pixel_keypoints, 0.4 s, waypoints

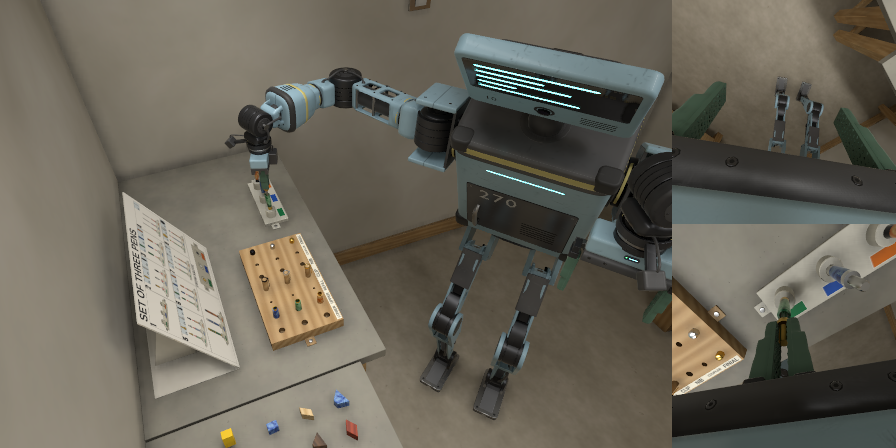R -208 -119 1381, 2 73 68, -1 -68 73, 8. L 408 110 712, 2 73 69, -85 -35 39, 110. Base. Camera 988, -2 -73 -68

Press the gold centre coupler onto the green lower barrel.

R425395510429449512429443507 L799524500 B500500500
